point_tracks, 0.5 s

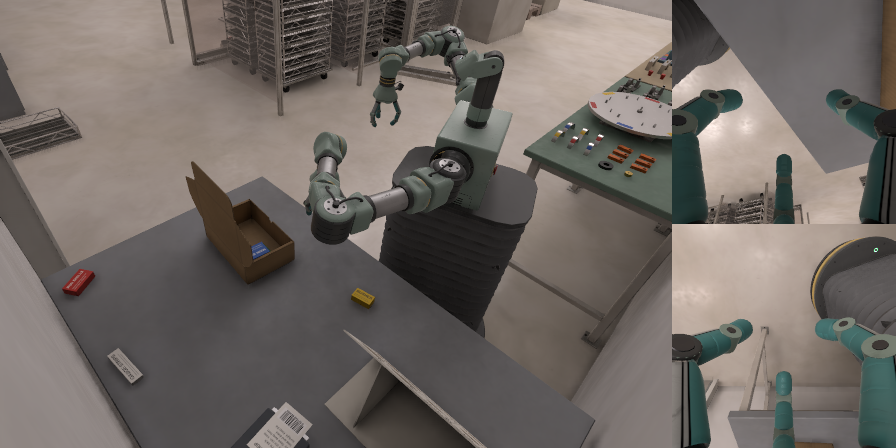R 183 -414 1670, -5 74 67, 25 66 -71, 67, tips 0 -41 146, 36 21 146, -36 20 147. L -47 -65 1353, -13 62 77, -70 49 -52, 88, tips 0 52 147, 45 -25 147, -45 -26 147. Base. Camera 976, 5 -74 -67
0: (384.9, 90.5, 1.590)
1: (377.4, 114.1, 1.701)
2: (384.5, 124.6, 1.639)
3: (0.000, -0.041, 0.146)
4: (0.036, 0.021, 0.146)
5: (-0.036, 0.020, 0.147)
10: (324.5, 176.4, 1.260)
11: (308.1, 210.7, 1.325)
12: (332.1, 195.2, 1.381)
13: (0.000, 0.052, 0.147)
14: (0.045, -0.025, 0.147)
15: (-0.045, -0.026, 0.147)
base: (0.000, 0.000, 0.000)

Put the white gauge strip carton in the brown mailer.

0: (384.9, 90.5, 1.590)
1: (377.3, 114.1, 1.701)
2: (384.5, 124.6, 1.639)
3: (0.000, -0.042, 0.146)
4: (0.036, 0.020, 0.147)
10: (324.5, 176.4, 1.261)
11: (308.0, 210.7, 1.325)
12: (332.1, 195.2, 1.381)
14: (0.045, -0.026, 0.147)
base: (0.031, -0.070, 0.188)
